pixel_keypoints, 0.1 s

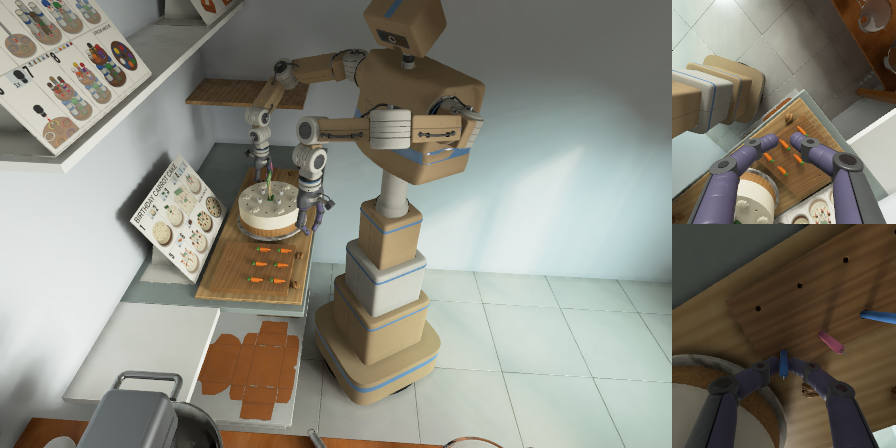R -306 -172 1799, -3 78 62, 55 -51 66, 5, tips 0 -11 146, 0 10 146. L -73 14 1221, -2 79 62, -66 45 -60, 12, tips 0 15 146, 0 -14 147. Base. Camera 1893, 3 -78 -62

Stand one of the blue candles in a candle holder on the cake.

R426397495427436497429434493t500503499i500495498 L473455500471508502477503498i500500500 B500500500
